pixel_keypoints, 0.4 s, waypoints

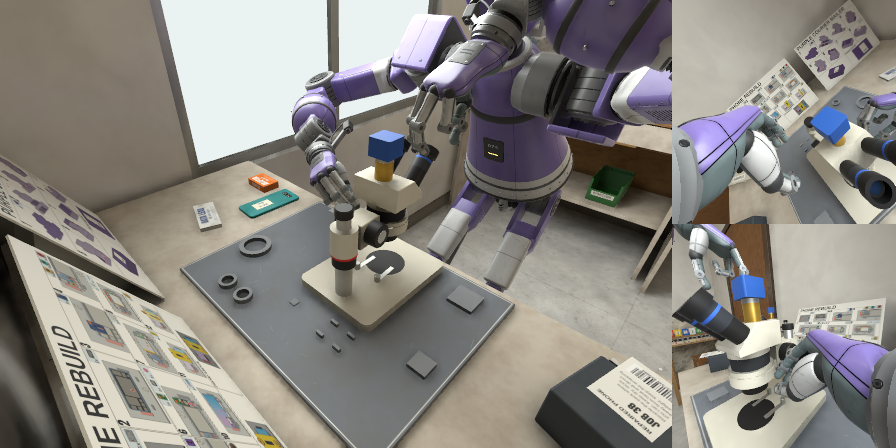R 34 -40 755, 57 82 -8, -33 13 -93, 4, tips 15 38 125, 24 57 125, 7 56 125, -10 40 66. L 152 -124 552, -1 84 54, 84 -28 46, 55, tips 15 -12 124, 23 -82 125, 7 -82 125, -10 -40 66. Base. Camera 514, -1 -83 -55

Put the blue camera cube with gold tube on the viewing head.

R484398499518469499515471499i500500500m500500500r500500500 L670307438669433434627443462t500500500i500500500m500500500r500500500 B500500500
